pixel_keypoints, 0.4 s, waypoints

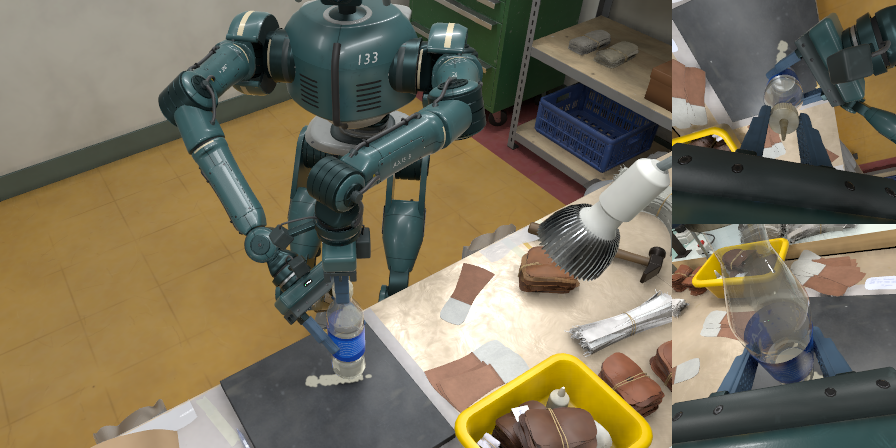R 16 188 1043, 67 73 -11, -67 54 -51, 59. L 10 98 956, 5 72 69, 0 -69 72, 31. Camera 1733, -5 -73 -68

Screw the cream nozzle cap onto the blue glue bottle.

R462584501521643497494680502 L502518507505590495506605519
